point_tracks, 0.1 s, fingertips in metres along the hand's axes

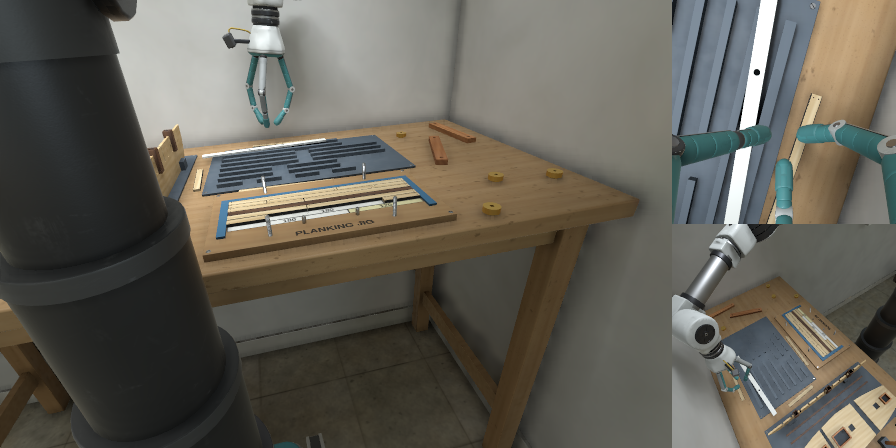R -166 -253 840, -6 88 48, 3 -48 88, 26, tips 0 -19 200, 17 10 199, -17 10 199. Base. Camera 1070, -6 -87 -49
0: (266.0, 66.3, 0.782)
1: (265.6, 121.9, 0.820)
2: (269.4, 117.9, 0.860)
3 thumb: (0.000, -0.019, 0.200)
4 index: (0.017, 0.010, 0.199)
5 middle: (-0.017, 0.010, 0.199)
base: (0.000, 0.000, 0.000)

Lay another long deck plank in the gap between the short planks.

0: (269.5, 77.1, 0.821)
1: (270.4, 129.7, 0.858)
2: (270.6, 125.6, 0.897)
